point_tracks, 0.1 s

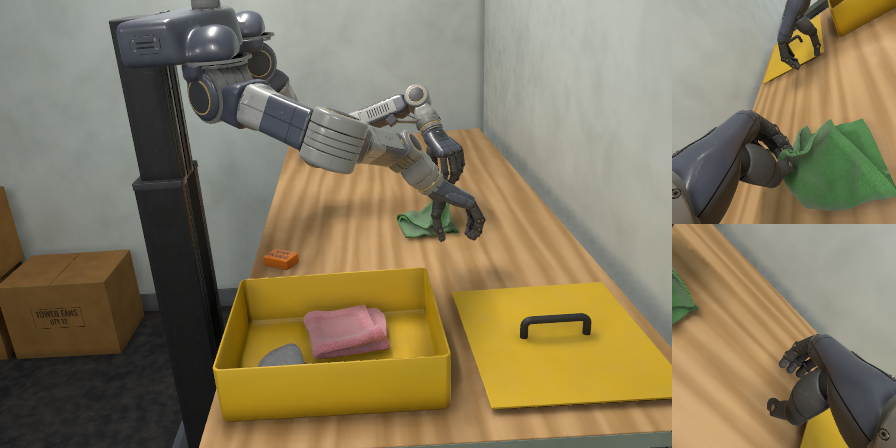R 262 20 1360, 10 92 38, 98 -16 14, 46, tips 15 17 124, 21 78 125, 4 77 125, -13 77 122, -28 80 110. L 275 -107 1606, 11 95 29, -41 -22 88, 2, tips 18 -41 122, 21 -58 125, 4 -57 125, -12 -53 122, -27 -54 109. Base. Camera 639, -8 -92 -38
0: (452.8, 180.6, 1.314)
1: (440.1, 234.8, 1.355)
2: (468.5, 229.9, 1.364)
3: (0.015, 0.017, 0.124)
4: (0.021, 0.078, 0.125)
5: (0.004, 0.077, 0.125)
6: (-0.013, 0.077, 0.122)
7: (-0.028, 0.080, 0.110)
10: (438.2, 135.7, 1.572)
11: (438.9, 181.0, 1.616)
12: (443.6, 182.3, 1.597)
13: (0.018, -0.041, 0.122)
14: (0.021, -0.058, 0.125)
15: (0.004, -0.057, 0.125)
16: (-0.012, -0.053, 0.122)
17: (-0.027, -0.054, 0.109)
base: (0.000, 0.000, 0.000)

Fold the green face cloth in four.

0: (452.1, 179.2, 1.332)
1: (438.6, 232.5, 1.374)
2: (467.3, 228.2, 1.381)
3: (0.015, 0.016, 0.124)
5: (0.004, 0.078, 0.125)
6: (-0.013, 0.078, 0.122)
7: (-0.027, 0.080, 0.109)
10: (437.2, 132.6, 1.585)
11: (438.4, 177.9, 1.626)
12: (442.2, 179.0, 1.608)
13: (0.017, -0.054, 0.117)
14: (0.020, -0.048, 0.122)
15: (0.004, -0.053, 0.123)
17: (-0.027, -0.055, 0.109)
